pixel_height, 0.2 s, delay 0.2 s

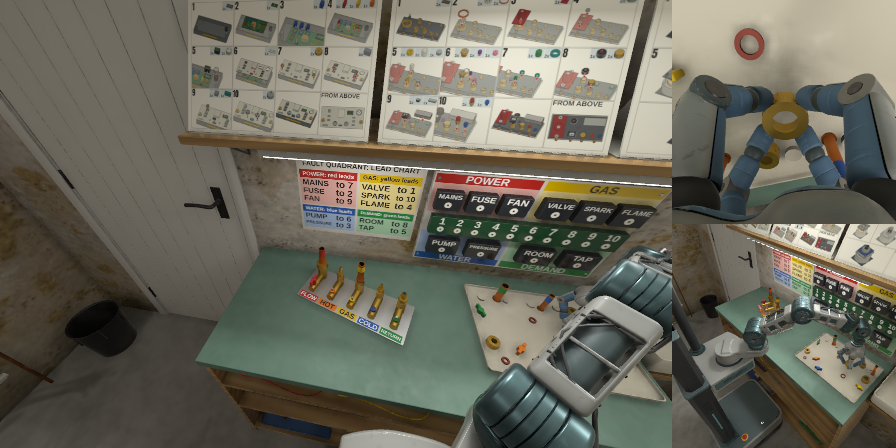R 723 683 386, 0 100 0, -29 0 96, 35, tips 0 -26 156, 28 0 156, 0 28 157, -26 0 157. Base. Camera 736, 0 61 79, 100 0 0

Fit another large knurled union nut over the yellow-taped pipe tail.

R542312075500500500485t500514493i479500490m500479490r521500489 B500500500
